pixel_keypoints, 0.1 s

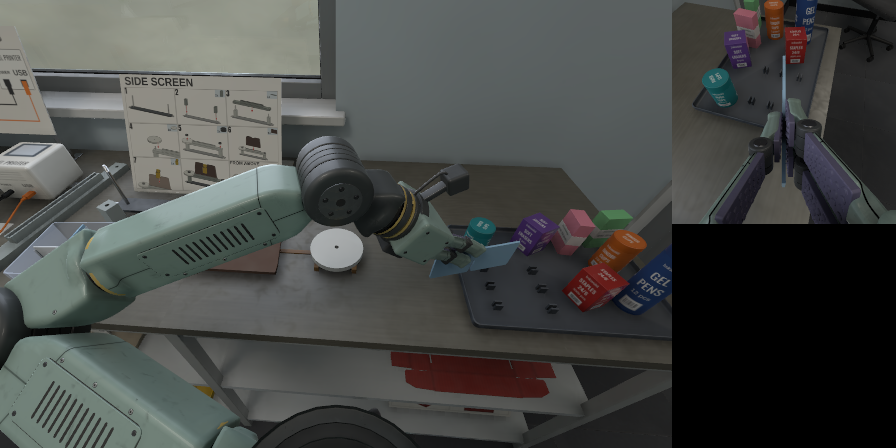R 187 38 426, 77 33 54, 20 68 -70, 2. Base. Head 0 44. Camera 509, 0 -72 -69

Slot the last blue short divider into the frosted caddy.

R530493505582520517588532526 B500500500
